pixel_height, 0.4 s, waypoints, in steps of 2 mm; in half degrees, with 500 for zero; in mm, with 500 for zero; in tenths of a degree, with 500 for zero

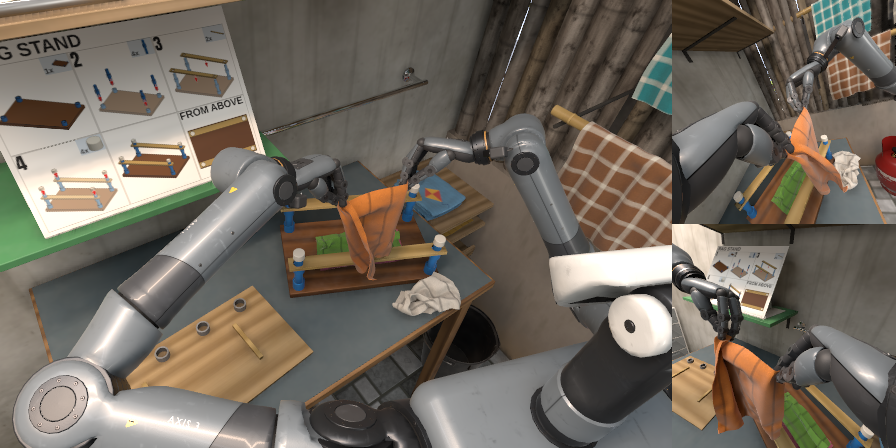R 185 562 681, -52 81 -26, -71 -24 66, 0, tips 15 45 124, 24 55 126, 6 52 126, -13 48 121. L 41 553 604, 46 88 10, -50 35 -80, 0, tips 11 -49 122, 24 -48 123, 6 -55 128, -13 -48 121. Base. Camera 1730, 5 71 70, 100 -7 0

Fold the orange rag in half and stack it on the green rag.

R409173597516517494500t506531484i499479490m500488493r500501500 L333207576483489478500t509475487i499514494m500517492r500499501 B500500500
